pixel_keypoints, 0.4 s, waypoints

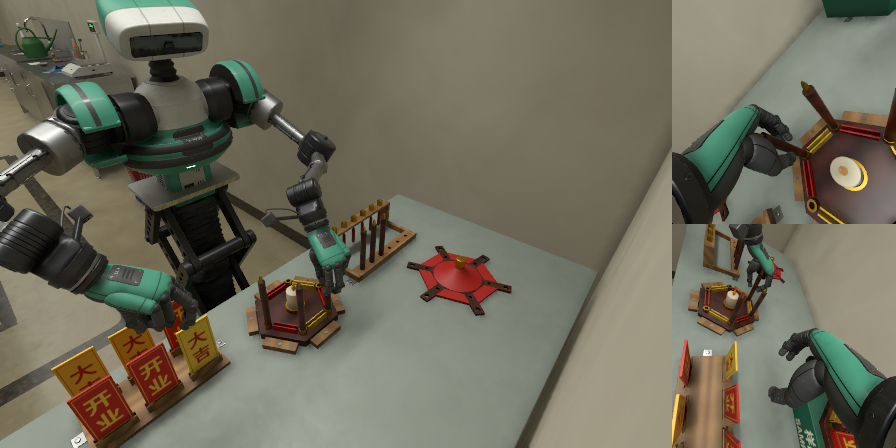R -281 160 577, 1 83 56, 98 -13 17, 52, tips 15 13 124, 24 80 125, 6 81 125, -10 40 66, -22 39 59. L -22 143 831, 2 84 54, -56 -44 70, 17, tips 15 -30 124, 23 -61 125, 6 -64 126, -10 -42 56, -22 -41 51. Base. Camera 689, -1 -83 -55

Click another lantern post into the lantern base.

R303561500301651500351638501t500499500m500500500r500500499l500500500 L488479445483539458496558441t500508500i500490500m500492500r500502509l501502507 B500500500
